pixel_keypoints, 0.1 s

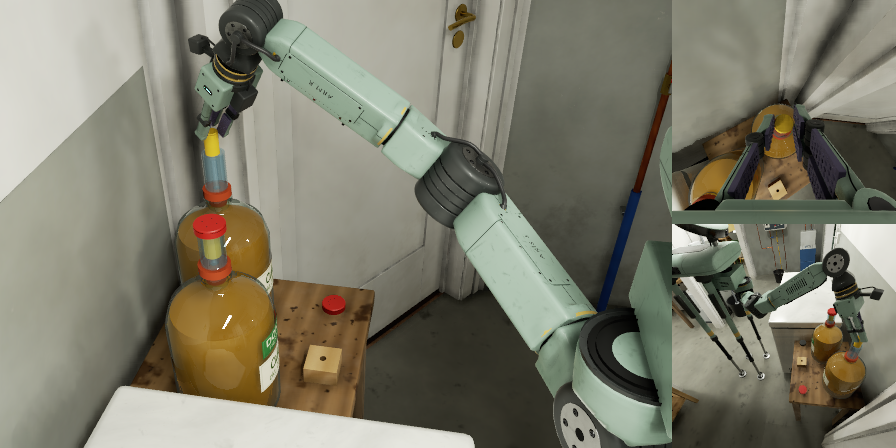R -206 -163 1140, -37 46 81, 65 -50 58, 24. Base. Camera 945, 0 -82 -57

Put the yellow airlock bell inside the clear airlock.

R394298508371368514381360502 B500500500
